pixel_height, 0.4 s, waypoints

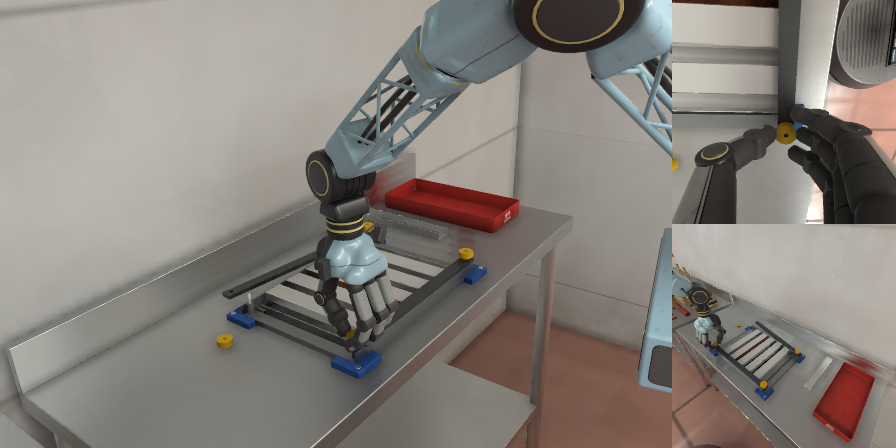R 1 598 933, 3 100 -2, 76 -4 -65, 25, tips 0 -22 174, 30 17 176, 0 26 178, -30 17 176. Camera 665, -2 40 92, 100 5 0

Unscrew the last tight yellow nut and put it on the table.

R353329066500440500485t500510497i500500500m500487497r500500500
